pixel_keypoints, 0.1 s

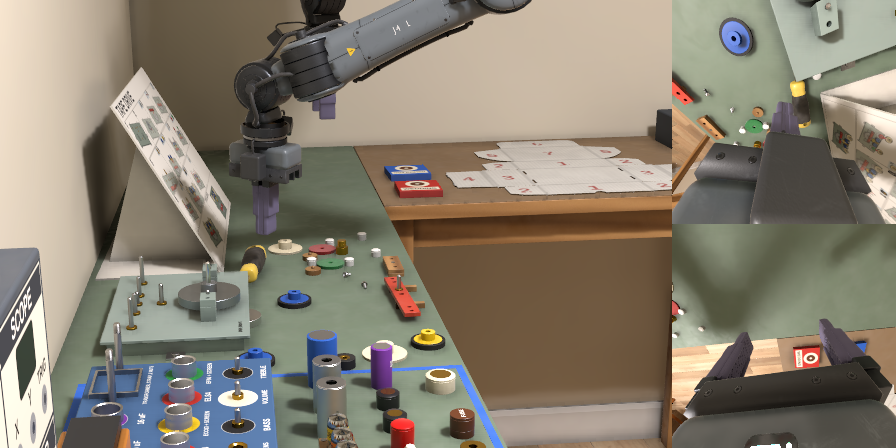R -23 -214 2038, 0 97 25, -14 -24 96, 94. L -103 1 1614, -1 95 30, -90 -14 42, 0. Base. Camera 526, -2 -96 -27

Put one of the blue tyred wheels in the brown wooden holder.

R486230500 L438396479425513483454520475
